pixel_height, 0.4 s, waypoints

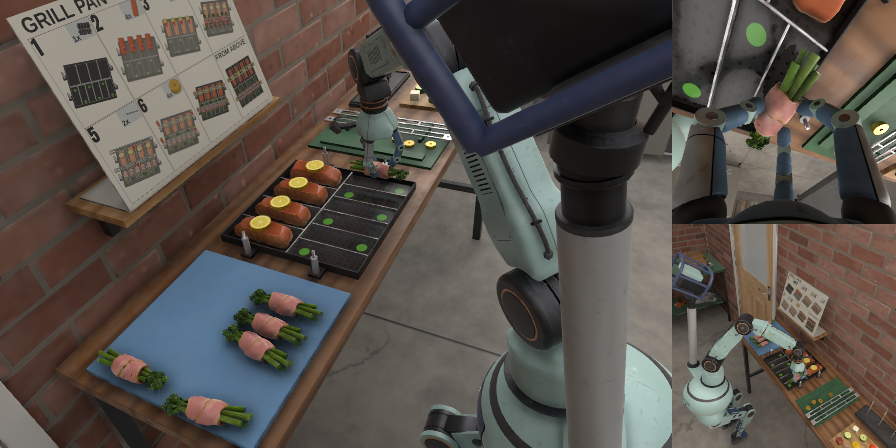R 41 626 1007, 4 100 7, 45 -8 89, 40, tips 0 -33 147, 22 13 148, -22 13 148. Base. Camera 692, -6 62 78, 100 10 0

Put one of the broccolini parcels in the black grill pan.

R379168050499500498485t500505499i497496499m502497499
